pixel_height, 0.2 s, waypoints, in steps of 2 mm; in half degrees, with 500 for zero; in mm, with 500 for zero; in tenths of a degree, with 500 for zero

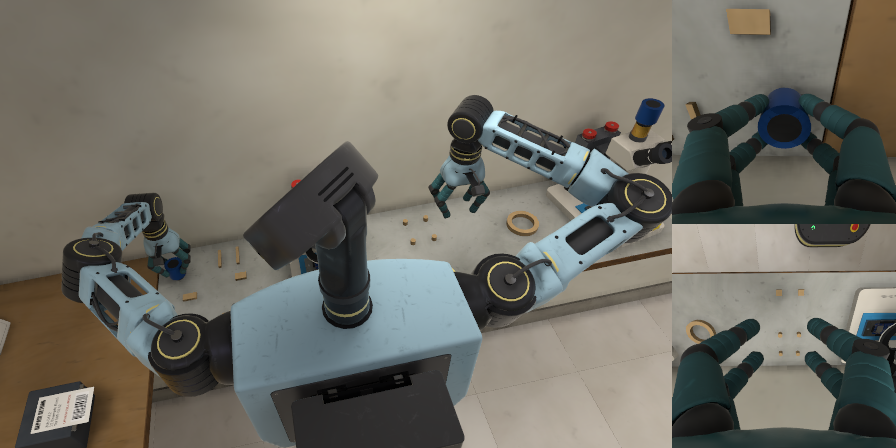R 205 756 743, 0 100 0, -98 0 -18, 42, tips 18 -29 131, 19 29 131, -19 29 131, -19 -29 131. L -505 982 791, 0 100 0, -98 0 -19, 25, tips 20 21 130, 19 -21 131, -19 -18 130, -19 19 130. Base. Camera 1875, -6 73 68, 100 8 0

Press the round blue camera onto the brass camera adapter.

R456203559500500500501t500500500i500500500m500500500r500500500 L172263451500500500485t499477490i500535481m500533482r500468483 B500500500
